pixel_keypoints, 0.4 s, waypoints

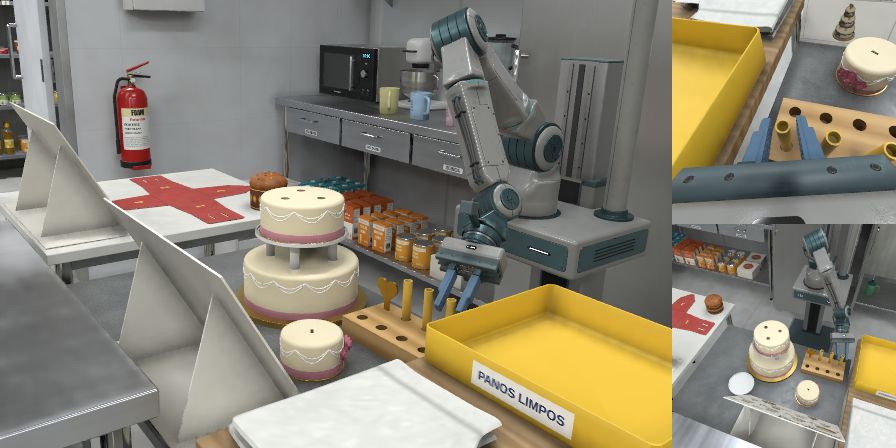R 192 136 1131, -46 77 -45, -83 -18 52, 28. Base. Camera 557, 2 -96 -29

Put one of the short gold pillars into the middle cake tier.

R639528498619614504608609491 B500500500
